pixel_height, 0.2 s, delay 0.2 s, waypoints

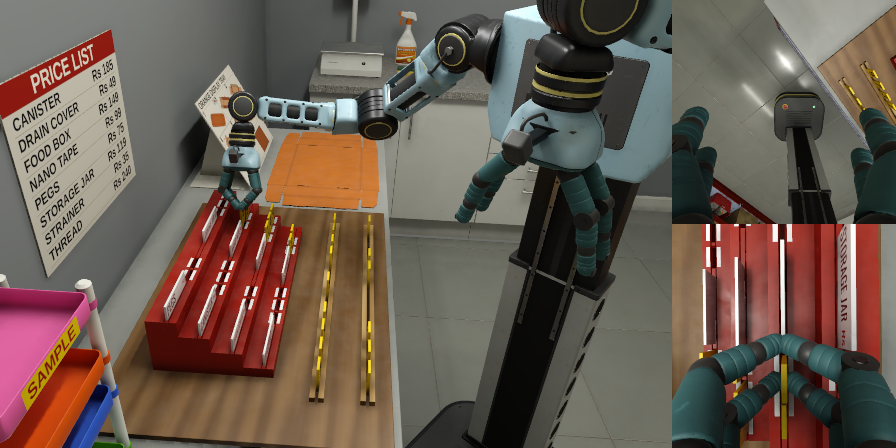R -198 612 1093, -2 92 -39, -100 0 5, 0, tips 19 -6 127, 19 3 126, -19 7 130, -19 -7 130. L 209 282 474, 0 100 0, -73 0 68, 112, tips 19 66 131, 19 -66 131, -19 -66 131, -19 66 131. Base. Camera 774, 2 51 86, 100 -4 0

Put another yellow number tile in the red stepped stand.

R240207152500499500500t500503499i500495497m500485492r500515492 L529228492500500500500 B500500500
